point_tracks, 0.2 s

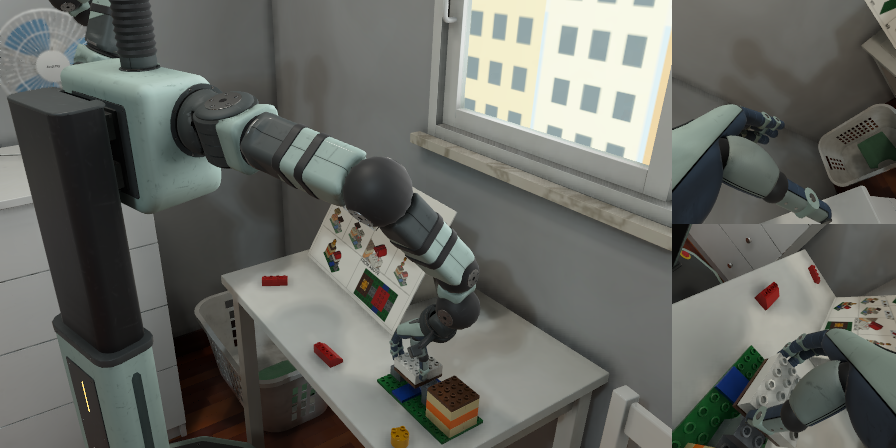R 137 259 1118, 2 90 44, -53 -37 77, 57, tips 13 4 104, 20 74 105, 5 74 105, -9 36 47. L -475 -345 1482, 1 90 43, -67 33 -67, 81, tips 13 10 103, 18 -89 104, 3 -90 105, -11 -90 102. Base. Camera 792, -1 -90 -43
0: (411.7, 309.0, 1.065)
1: (422.8, 375.0, 1.089)
2: (396.7, 352.2, 1.148)
3: (0.013, 0.004, 0.104)
4: (0.020, 0.074, 0.105)
5: (0.005, 0.074, 0.105)
6: (-0.009, 0.036, 0.047)
10: (132.7, 30.7, 1.430)
11: (121.8, 85.4, 1.449)
12: (158.2, 78.2, 1.516)
13: (0.013, 0.010, 0.103)
14: (0.018, -0.089, 0.104)
15: (0.003, -0.090, 0.105)
16: (-0.011, -0.090, 0.102)
base: (0.000, 0.000, 0.000)

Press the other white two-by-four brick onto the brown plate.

0: (411.0, 315.5, 1.070)
1: (419.4, 378.8, 1.099)
2: (398.6, 360.2, 1.147)
3: (0.017, 0.048, 0.092)
4: (0.019, 0.052, 0.102)
5: (0.004, 0.053, 0.100)
6: (-0.009, 0.036, 0.048)
10: (132.6, 30.7, 1.430)
11: (121.7, 85.4, 1.449)
12: (158.0, 78.3, 1.516)
